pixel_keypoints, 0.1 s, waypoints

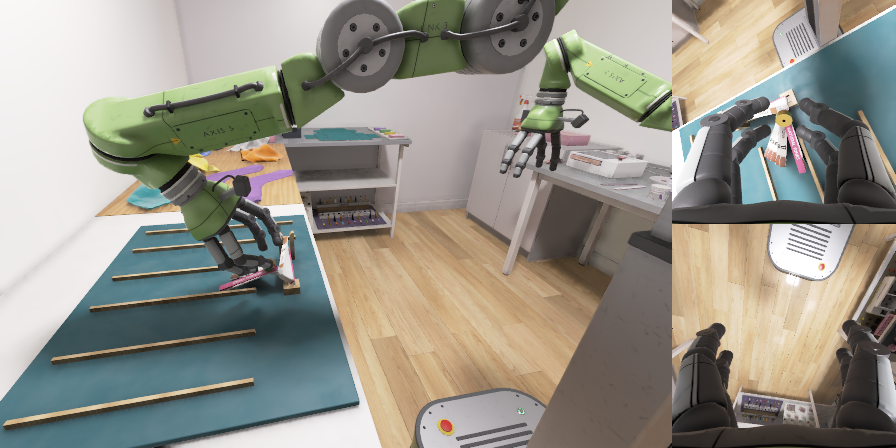R 496 -145 775, -2 90 44, -89 18 -42, 126, tips 18 -74 147, 18 74 147, -18 74 147, -18 -74 147. L -124 50 516, 56 64 53, -17 71 -68, 32, tips 19 24 147, 18 -24 147, -18 -24 146, -18 23 147. Base. Camera 370, 2 -90 -44

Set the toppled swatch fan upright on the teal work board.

R706341500 L378478508t500501500i500499500m500500500r500500500 B500500500
